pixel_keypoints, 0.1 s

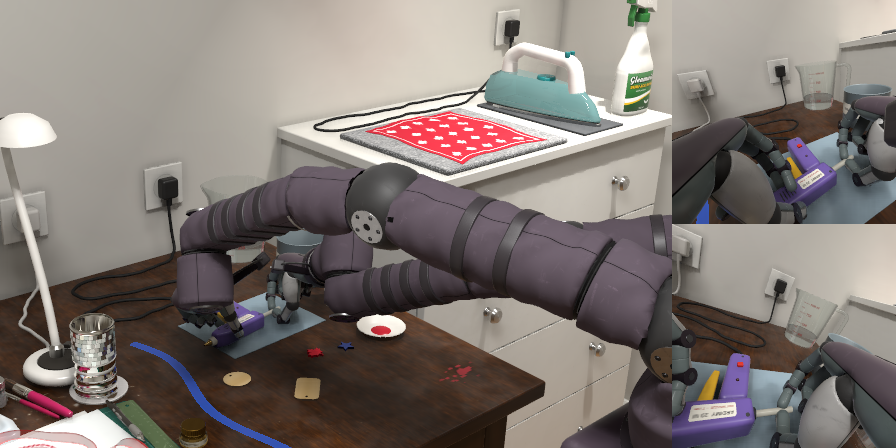R -110 153 1680, -38 79 49, -27 -60 76, 0, tips 14 32 121, 18 47 123, 7 38 65, -9 37 57, -23 35 52. L -173 159 1593, 27 63 73, 59 49 -64, 14, tips 15 -18 142, 20 -41 131, 2 -53 139, -8 -23 76, -22 -25 70. Camera 765, 3 -93 -36

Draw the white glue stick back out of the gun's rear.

R466550507443635508440623508t506522490i503485488m500500500r500500500l500500500 L363602499393673501387663495t491480496i500499503m503516491r500500501l500500501
